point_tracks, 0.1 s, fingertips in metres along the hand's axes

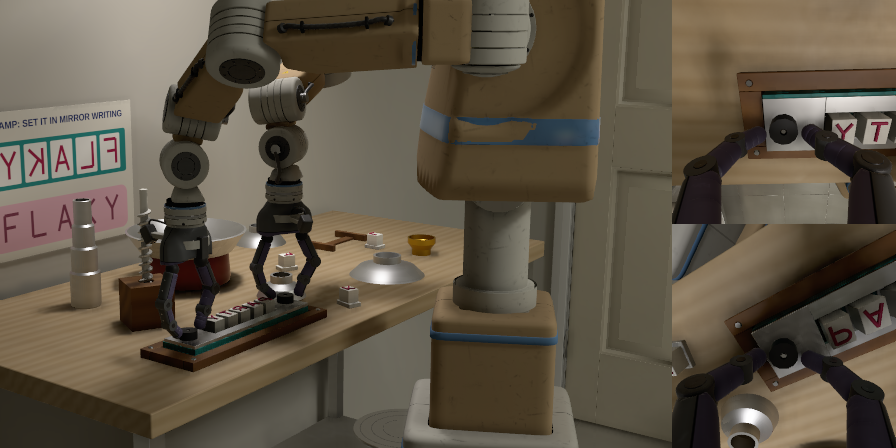R -83 106 1657, 0 98 21, -90 9 -43, 31, tips 0 -24 146, 0 23 146. L -213 145 1472, 0 98 21, 56 -17 81, 32, tips 0 24 146, 0 -24 146. Base. Camera 1280, 1 -98 -21
0: (283.4, 216.1, 1.631)
1: (298.4, 286.6, 1.668)
2: (269.3, 290.3, 1.646)
3 thumb: (0.000, -0.024, 0.146)
4 index: (0.000, 0.023, 0.146)
10: (185.2, 242.1, 1.447)
11: (199.3, 318.7, 1.493)
12: (175.0, 327.6, 1.451)
13 thumb: (0.000, 0.024, 0.146)
14 index: (0.000, -0.024, 0.146)
base: (0.000, 0.000, 0.000)

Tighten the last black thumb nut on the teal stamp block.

0: (283.4, 214.3, 1.630)
1: (294.2, 283.2, 1.676)
2: (273.5, 290.2, 1.635)
4 index: (0.000, 0.024, 0.146)
10: (184.5, 240.2, 1.446)
11: (191.8, 316.0, 1.496)
12: (181.8, 326.8, 1.446)
13 thumb: (0.000, 0.025, 0.146)
